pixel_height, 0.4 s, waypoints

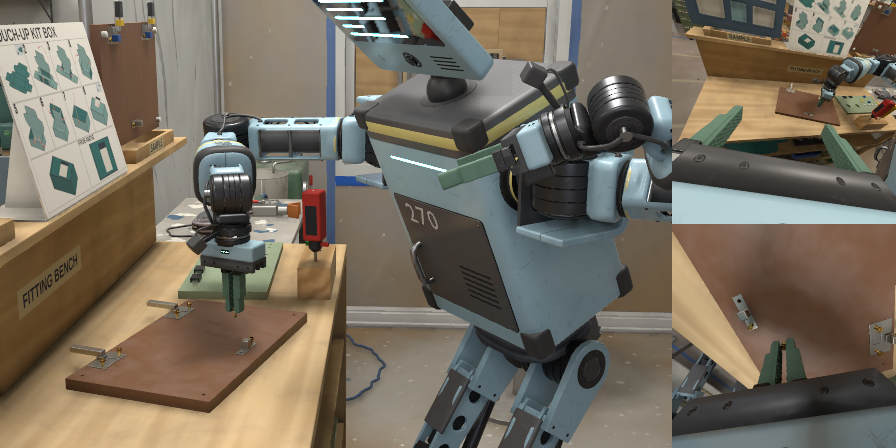R -183 521 1478, 1 100 1, -89 0 45, 8. L 159 202 1093, -87 39 30, 33 1 94, 110. Base. Camera 600, 0 24 97, 100 0 0

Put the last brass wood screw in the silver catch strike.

R240325068499485500492 L458170397500500500500 B500500500
